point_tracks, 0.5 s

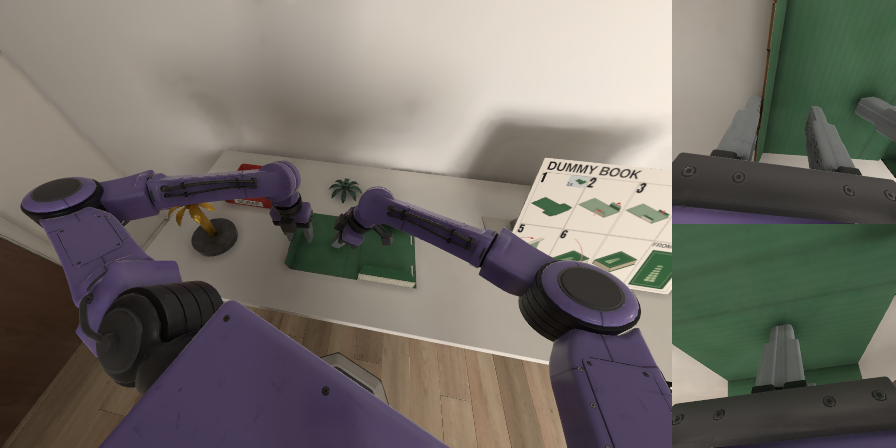R 2 56 667, -43 48 77, -18 79 -59, 0. L -103 34 651, 9 61 79, 98 8 -18, 47. Base. Head 30 53. Camera 585, 0 -60 -80
0: (356.3, 222.5, 0.575)
1: (336.3, 239.1, 0.673)
2: (335.1, 244.8, 0.661)
10: (288.7, 207.0, 0.556)
11: (310.5, 236.0, 0.645)
12: (288.3, 233.9, 0.657)
base: (0.000, 0.000, 0.000)
head: (0.525, 0.925)

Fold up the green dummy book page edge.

0: (355.6, 224.1, 0.582)
1: (335.9, 240.5, 0.680)
2: (334.7, 246.2, 0.668)
10: (291.9, 207.4, 0.558)
11: (315.5, 235.9, 0.643)
12: (293.8, 234.7, 0.658)
